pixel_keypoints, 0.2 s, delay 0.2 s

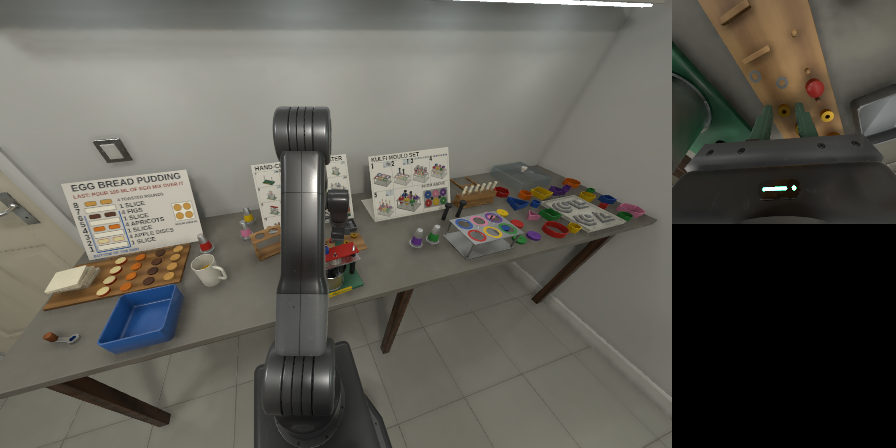R 9 91 913, -1 76 65, 8 -64 76, 32. Base. Camera 685, 0 -76 -65

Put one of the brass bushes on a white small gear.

R502498501501535514502529487 B500500500
